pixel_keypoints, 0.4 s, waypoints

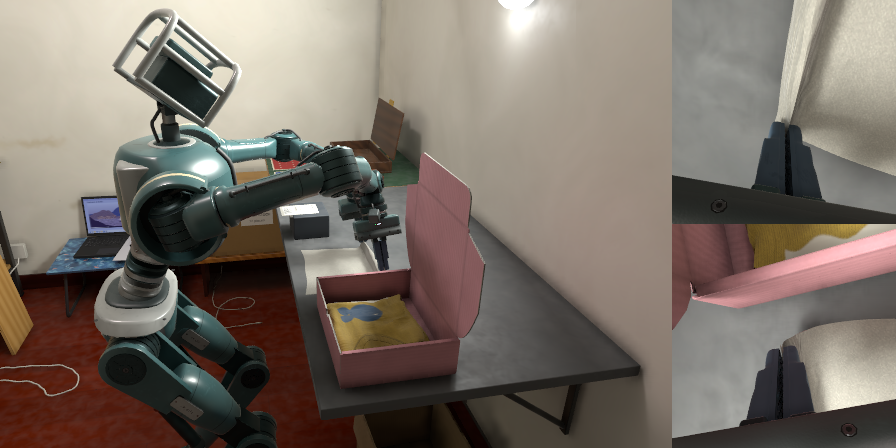R 118 104 1276, 17 98 7, -97 18 -14, 2. L 76 38 1469, 12 90 42, -97 19 -14, 2. Base. Camera 666, 0 -92 -40

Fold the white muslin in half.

R519479486536546489525550489 L508454493514511494518509493 B500500500
